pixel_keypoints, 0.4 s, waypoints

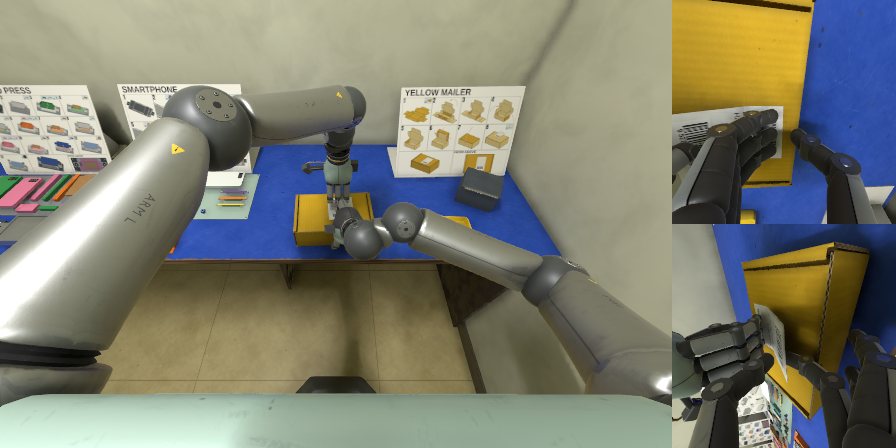R 11 -16 696, -18 -20 96, 6 98 21, 9, tips 0 -21 145, 23 78 144, 0 6 147, -23 80 144. L 4 -94 768, -1 53 85, -4 -85 53, 14, tips 0 16 145, 23 -16 147, 0 -15 147, -23 -15 147. Base. Head 0 52. Camera 641, 0 -61 -79

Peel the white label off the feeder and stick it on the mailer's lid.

R513510485502485486503505489t500500500i500503499m500504500r500502499 L501415509500448511501465505i500499501m500495502r500497502 B500500500
